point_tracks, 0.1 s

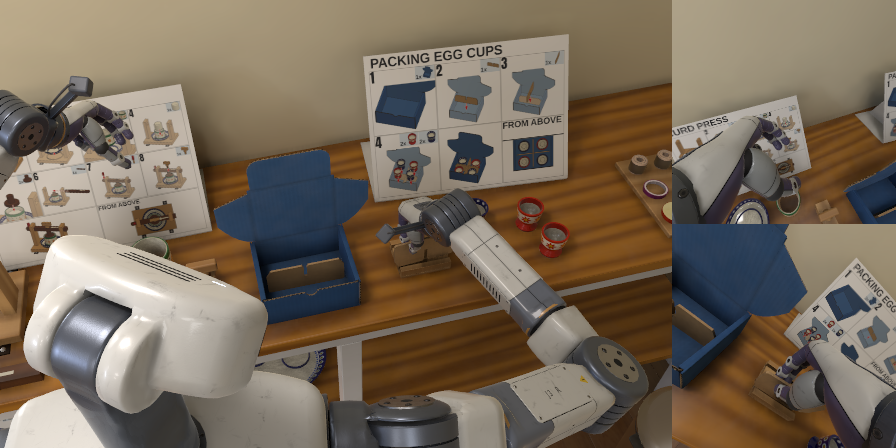R 140 38 1284, 2 63 78, -27 -75 61, 0, tips 15 39 124, 23 53 126, 6 53 125, -9 40 61, -21 39 55. L -350 -124 1136, 51 48 71, 23 72 -66, 50, tips 15 -14 125, 24 -79 126, 6 -79 125, -10 -40 66, -22 -40 60. Base. Camera 1065, -3 -67 -74
0: (415.0, 201.3, 1.191)
1: (412.3, 247.5, 1.278)
2: (408.6, 239.3, 1.290)
3: (0.015, 0.039, 0.124)
4: (0.023, 0.053, 0.126)
5: (0.006, 0.053, 0.125)
6: (-0.009, 0.040, 0.061)
7: (-0.021, 0.039, 0.055)
10: (64.2, 103.1, 1.051)
11: (122.7, 161.3, 1.113)
12: (121.3, 133.9, 1.159)
13: (0.015, -0.014, 0.125)
14: (0.024, -0.079, 0.126)
15: (0.006, -0.079, 0.125)
16: (-0.010, -0.040, 0.066)
17: (-0.022, -0.040, 0.060)
base: (0.000, 0.000, 0.000)

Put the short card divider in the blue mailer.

0: (416.5, 183.8, 1.159)
1: (414.1, 232.4, 1.246)
2: (407.9, 224.7, 1.257)
3: (0.018, 0.058, 0.116)
4: (0.021, 0.042, 0.122)
5: (0.005, 0.045, 0.121)
6: (-0.009, 0.040, 0.058)
7: (-0.021, 0.039, 0.053)
10: (64.1, 103.1, 1.050)
11: (122.6, 161.3, 1.113)
12: (121.2, 133.8, 1.159)
13: (0.015, -0.014, 0.124)
14: (0.024, -0.078, 0.125)
16: (-0.010, -0.040, 0.067)
17: (-0.021, -0.039, 0.060)
